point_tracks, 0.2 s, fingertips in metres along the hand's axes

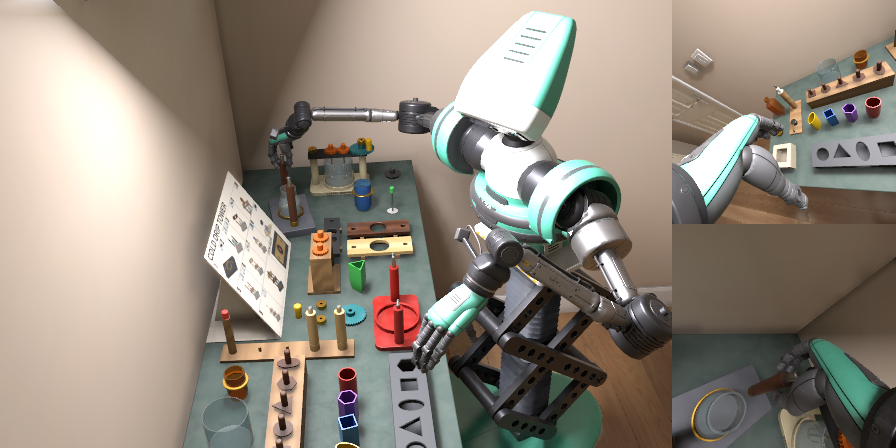R -167 -185 2265, 8 83 55, -72 -33 61, 28, tips 13 26 124, 24 68 125, 7 69 125, -10 42 59, -22 41 54. L 200 225 1313, 8 84 54, 91 -28 30, 96, tips 15 12 123, 21 -106 124, 4 -106 125, -12 -107 122, -28 -104 102. Base. Camera 1226, -8 -84 -54
0: (277.2, 129.8, 2.199)
1: (287.1, 166.4, 2.251)
2: (276.9, 162.1, 2.280)
3 thumb: (0.013, 0.026, 0.124)
4 index: (0.024, 0.068, 0.125)
5 middle: (0.007, 0.069, 0.125)
6 ring: (-0.010, 0.042, 0.059)
7 little: (-0.022, 0.041, 0.054)
10: (445.2, 295.2, 1.248)
11: (471.8, 336.1, 1.331)
12: (416.8, 357.4, 1.295)
13 thumb: (0.015, 0.012, 0.123)
14 index: (0.021, -0.106, 0.124)
15 middle: (0.004, -0.106, 0.125)
16 ring: (-0.012, -0.107, 0.122)
17 little: (-0.028, -0.104, 0.102)
base: (0.000, 0.000, 0.000)

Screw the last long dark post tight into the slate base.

0: (277.3, 129.5, 2.199)
1: (287.5, 165.8, 2.253)
2: (276.6, 162.1, 2.279)
3 thumb: (0.015, 0.027, 0.124)
4 index: (0.023, 0.067, 0.125)
6 ring: (-0.010, 0.040, 0.066)
7 little: (-0.021, 0.039, 0.060)
10: (445.2, 295.3, 1.248)
11: (471.8, 336.2, 1.331)
12: (416.8, 357.5, 1.295)
